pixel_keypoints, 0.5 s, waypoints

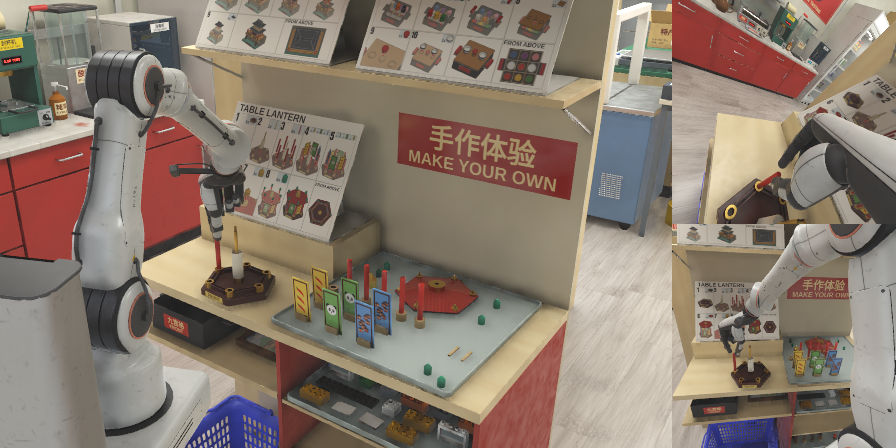R -291 12 1726, -1 91 42, -29 -41 87, 6, tips 21 47 176, 22 87 178, 9 62 105, -14 57 94, -30 55 84. Base. Camera 831, 0 -92 -39

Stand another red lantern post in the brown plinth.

R400404474403480472402472476t500500500i500500500m500500500r500500499l500501499 B500500500
